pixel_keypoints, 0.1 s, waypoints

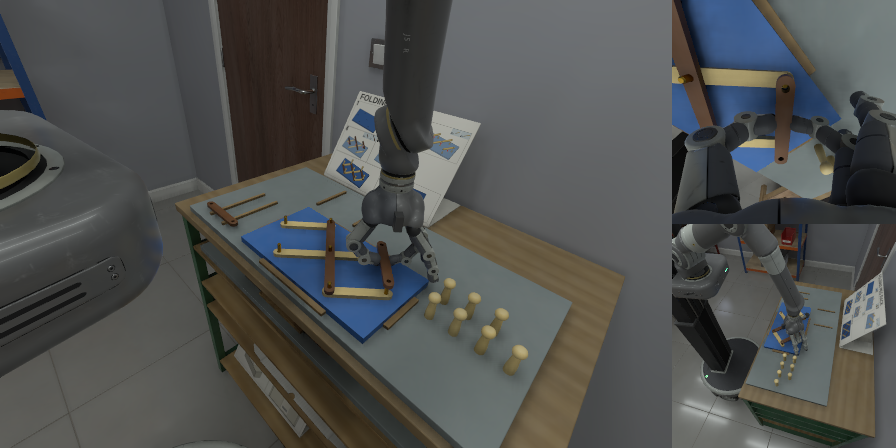R 99 80 662, -3 84 55, 100 2 3, 13, tips 0 -20 157, 30 94 176, 0 16 159, -30 95 177. Base. Camera 493, 6 -83 -56

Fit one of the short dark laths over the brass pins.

R553485506541559505551559505t500511494i500500500m500479488r500501500 B500500500
